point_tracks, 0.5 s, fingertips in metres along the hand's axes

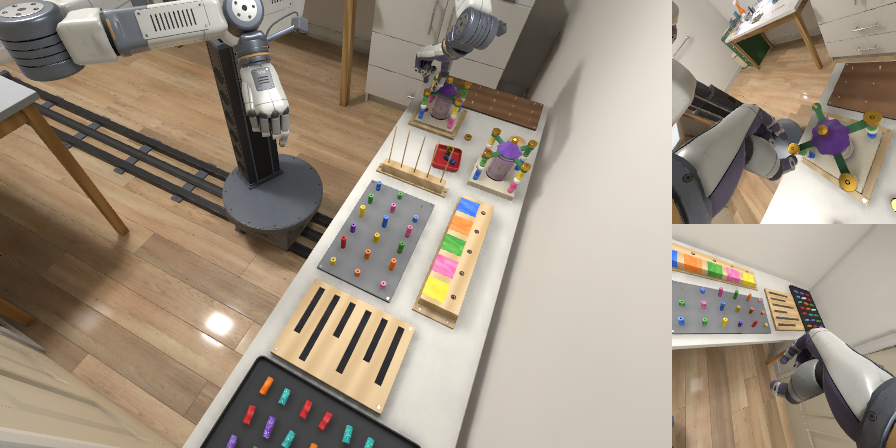R -119 -187 751, -3 58 81, 38 76 -53, 17, tips 15 24 125, 15 69 126, 6 43 74, -10 40 66, -22 39 60. L 263 -392 1002, -3 58 81, 45 73 -51, 14, tips 16 -26 124, 15 -68 125, 6 -42 72, -10 -41 65, -22 -40 58. Base. Camera 1517, 4 -58 -81
0: (271.1, 81.0, 0.654)
1: (275.0, 127.4, 0.761)
2: (280.4, 138.7, 0.741)
3 thumb: (0.015, 0.024, 0.125)
4 index: (0.015, 0.069, 0.126)
5 middle: (0.006, 0.043, 0.074)
6 ring: (-0.010, 0.040, 0.066)
7 little: (-0.022, 0.039, 0.060)
10: (441.7, 38.3, 0.904)
11: (433.6, 84.9, 0.993)
12: (426.4, 78.2, 1.010)
13 thumb: (0.016, -0.026, 0.124)
14 index: (0.015, -0.068, 0.125)
15 middle: (0.006, -0.042, 0.072)
16 ring: (-0.010, -0.041, 0.065)
17 little: (-0.022, -0.040, 0.058)
base: (0.000, 0.000, 0.000)

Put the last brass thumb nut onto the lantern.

0: (271.3, 81.0, 0.654)
1: (275.1, 127.4, 0.761)
2: (280.5, 138.8, 0.742)
6 ring: (-0.010, 0.041, 0.066)
7 little: (-0.021, 0.039, 0.059)
10: (462.8, 34.7, 0.875)
11: (454.9, 81.1, 0.969)
12: (442.1, 78.0, 0.976)
14 index: (0.015, -0.067, 0.125)
15 middle: (0.006, -0.044, 0.074)
16 ring: (-0.010, -0.041, 0.066)
17 little: (-0.021, -0.039, 0.060)
